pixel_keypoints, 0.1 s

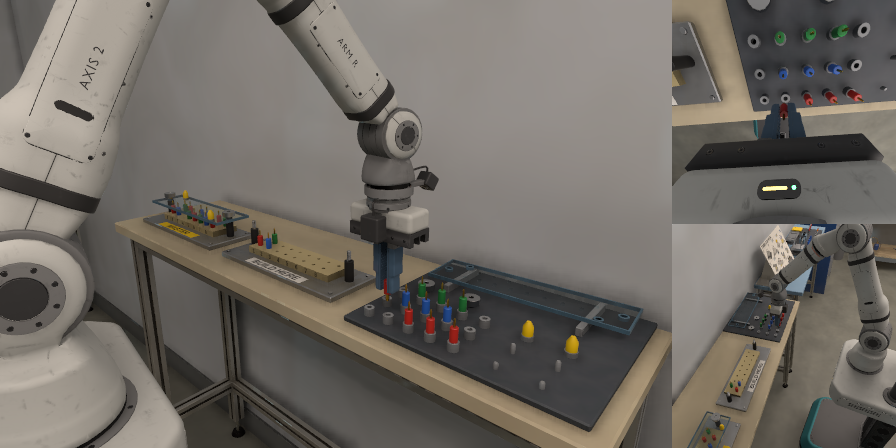R 78 89 718, 2 95 30, 72 19 -67, 11. Base. Camera 373, -1 -96 -29

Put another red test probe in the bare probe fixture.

R538435525533545518543550528 B500500500
